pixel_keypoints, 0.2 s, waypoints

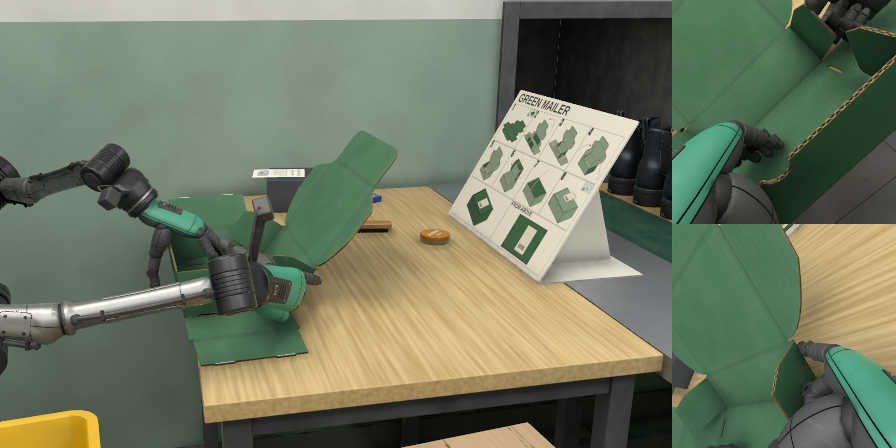R -107 72 1160, -39 -8 92, 88 27 40, 96, tips 41 -30 113, 24 130 110, 6 40 64, -10 38 59, -22 38 55. L -241 89 1263, 9 95 30, -99 11 -7, 96, tips 15 8 123, 21 -106 124, 4 -106 125, -12 -107 121, -28 -103 103. Base. Camera 1211, 0 -96 -29

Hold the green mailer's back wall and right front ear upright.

R441588501381562503452578501t500498499i500499501m500500500r500499500l500500500 L345481502319589502386581502t500500500i500500500m500501501r500500500l500499499 B500500500
